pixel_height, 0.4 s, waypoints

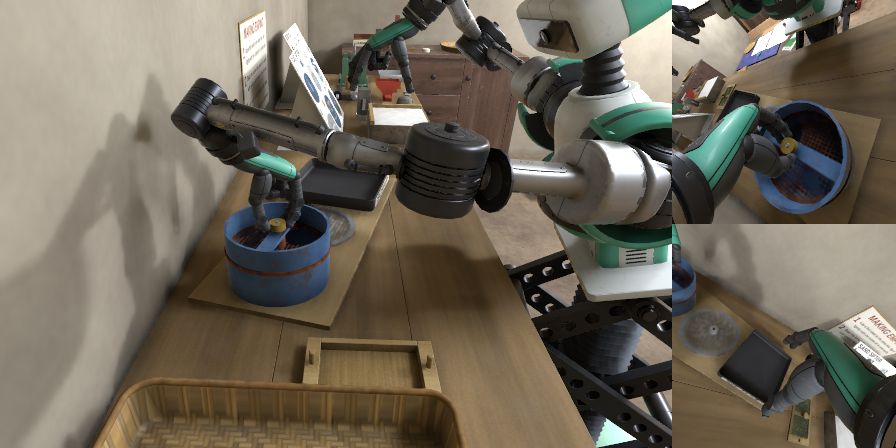R 99 220 1016, 0 100 0, -98 0 18, 96, tips 15 -12 123, 24 105 124, 6 106 125, -10 40 67, -22 39 60. L -88 369 691, -1 100 0, -80 -1 -60, 23, tips 15 -26 124, 24 -64 125, 6 -63 125, -10 -40 66, -22 -39 60. Base. Camera 486, 1 48 88, 100 -2 0

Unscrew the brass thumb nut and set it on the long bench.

R380085267t500500500i499500500m500500500r500500500l501500500 L276220118500421500482t501484496i499506497m500504497r500500495l501499497
